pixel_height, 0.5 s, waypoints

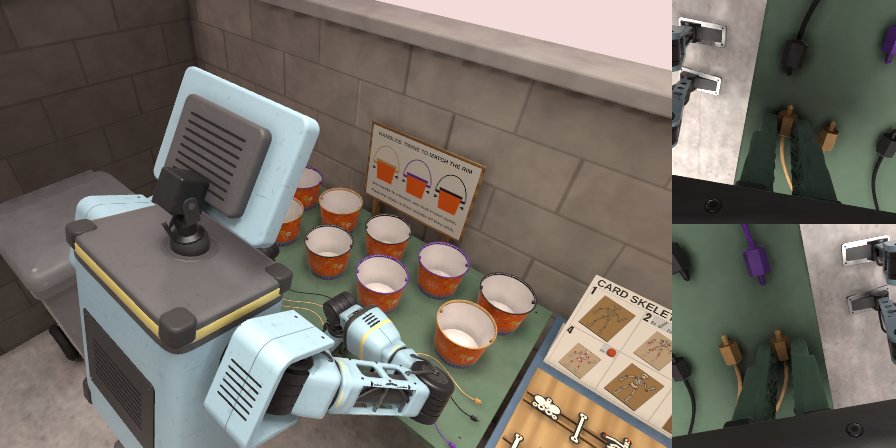R 58 1069 689, 1 100 0, -66 0 -75, 12. L -170 1069 886, 0 100 0, 64 0 76, 12. Base. Camera 1081, 3 64 77, 100 -5 0

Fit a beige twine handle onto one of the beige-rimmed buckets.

R338315179500445499488 L265263178500554500488 B500500500
